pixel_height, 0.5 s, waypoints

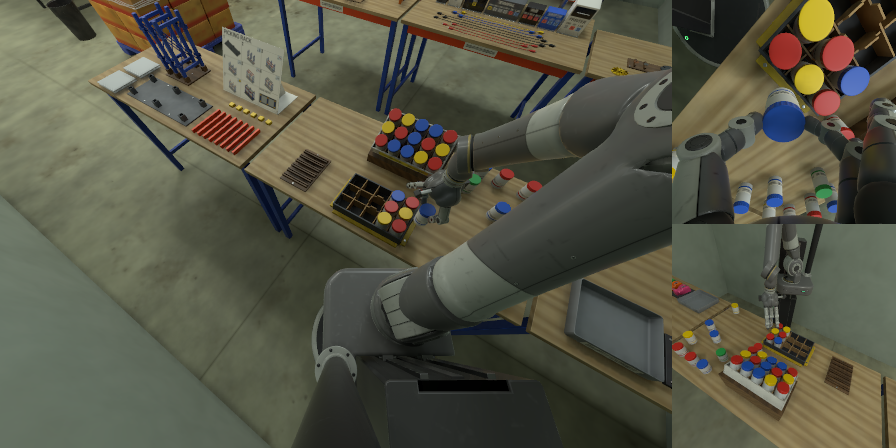R 322 674 397, -1 100 4, -21 -4 98, 47, tips 0 -36 175, 30 108 170, 0 33 177, -30 100 175. Base. Camera 858, 0 89 45, 100 0 0

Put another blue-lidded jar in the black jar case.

R373198167500500501485t500519495i500499501m500471491r500500500 B500500500
